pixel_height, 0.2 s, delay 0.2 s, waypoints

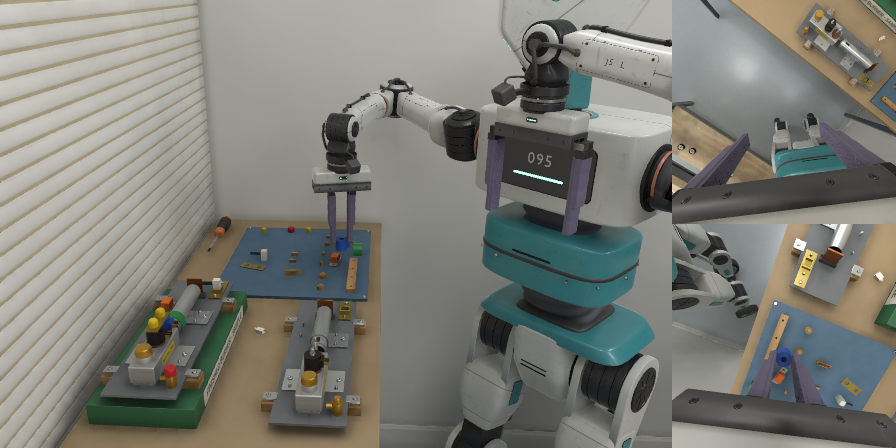R 11 555 1309, 0 100 0, -99 0 -15, 28. L 303 340 891, 0 100 0, -65 0 76, 128. Base. Camera 664, 0 37 93, 100 0 0

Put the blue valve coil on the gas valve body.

R334249127499509500472 L528213323500500500500 B500500500
